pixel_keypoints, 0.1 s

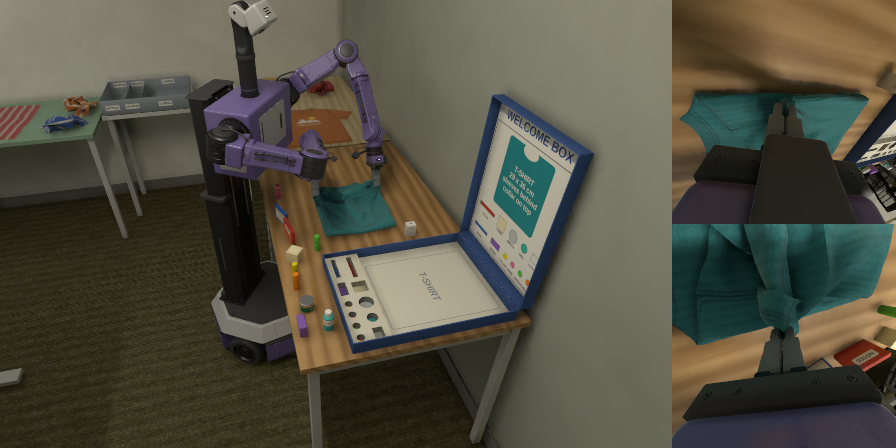R -84 -130 1828, 8 95 31, 22 29 -93, 7. L 169 -171 1884, 8 95 32, 23 29 -93, 7. Base. Camera 1056, 0 -80 -59

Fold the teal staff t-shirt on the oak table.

R475411511478453507478454514 L536399511538441513537440507 B500500500
